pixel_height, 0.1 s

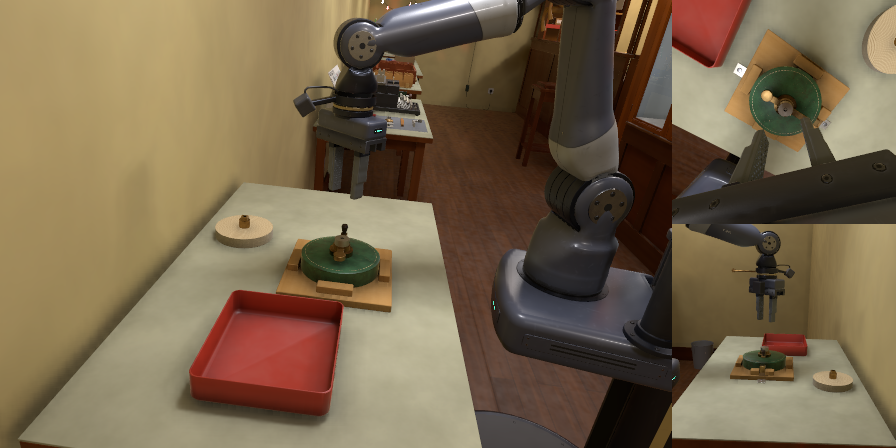R 37 268 743, 0 100 0, -69 0 72, 40. Base. Camera 440, 3 41 91, 100 -8 0

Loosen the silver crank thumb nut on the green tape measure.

R342190165501525501500
